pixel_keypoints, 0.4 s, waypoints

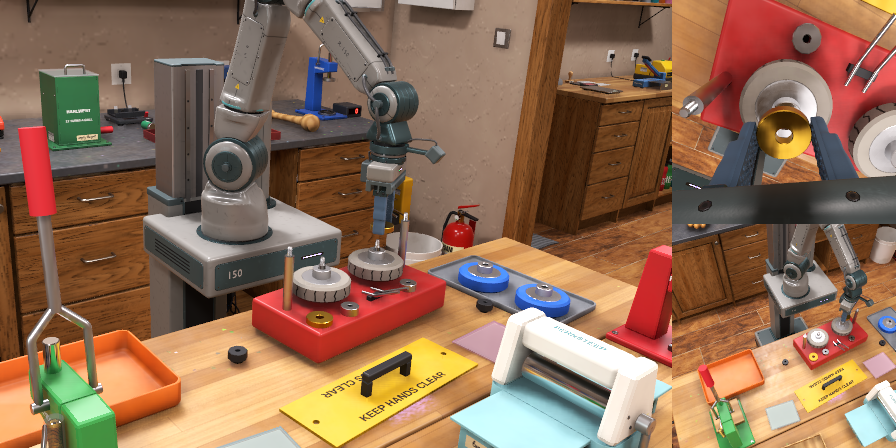R 86 -1 1319, -6 95 32, -31 29 -91, 42. Base. Camera 599, 7 -94 -33

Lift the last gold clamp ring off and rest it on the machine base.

R590406502586494498580506505 B500500500
